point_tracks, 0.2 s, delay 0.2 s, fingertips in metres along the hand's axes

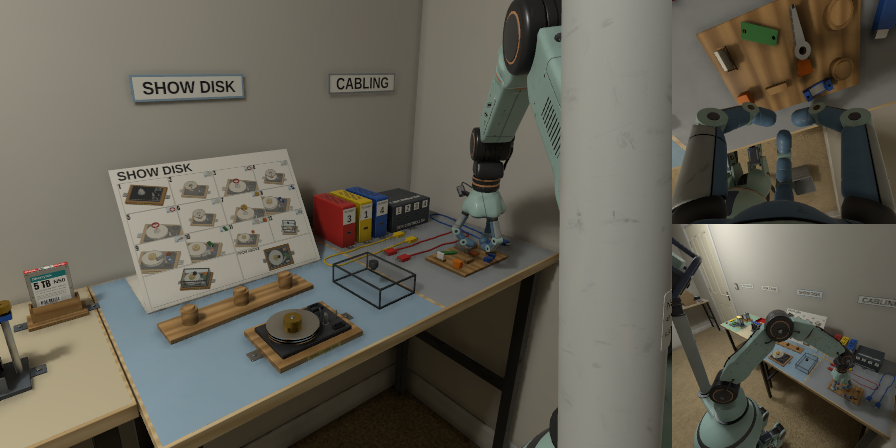R 346 55 1021, 5 91 41, 98 3 -19, 20, tips 0 -18 133, 16 9 133, -15 9 132. Base. Camera 464, 0 -94 -35
0: (483.2, 199.4, 0.971)
1: (469.9, 245.4, 1.025)
2: (487.1, 246.1, 1.017)
3 thumb: (0.000, -0.018, 0.133)
4 index: (0.016, 0.009, 0.133)
5 middle: (-0.015, 0.009, 0.132)
base: (0.000, 0.000, 0.000)

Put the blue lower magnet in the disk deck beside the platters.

0: (492.1, 203.1, 0.995)
1: (479.1, 247.6, 1.050)
2: (495.9, 248.2, 1.042)
3 thumb: (0.000, -0.018, 0.132)
4 index: (0.015, 0.009, 0.132)
